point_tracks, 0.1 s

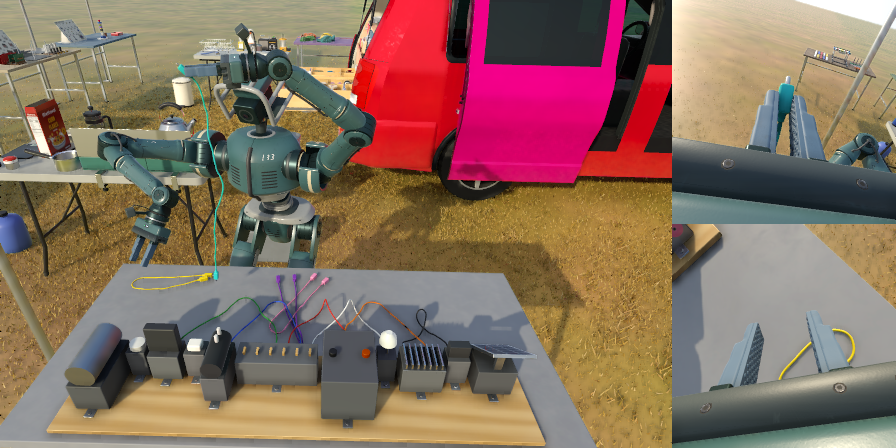R -606 111 1252, -36 93 -7, -85 -30 44, 42. L -344 -361 959, -97 13 -18, -22 -52 83, 12. Base. Camera 894, 2 -85 -52
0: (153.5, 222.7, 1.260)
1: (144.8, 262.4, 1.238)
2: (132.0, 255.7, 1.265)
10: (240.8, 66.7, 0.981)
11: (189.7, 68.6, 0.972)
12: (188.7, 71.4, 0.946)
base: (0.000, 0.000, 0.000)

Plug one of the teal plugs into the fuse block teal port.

0: (153.5, 222.7, 1.260)
1: (144.8, 262.3, 1.238)
2: (132.0, 255.6, 1.265)
10: (218.3, 68.6, 0.970)
11: (165.5, 71.7, 0.951)
12: (165.0, 73.5, 0.935)
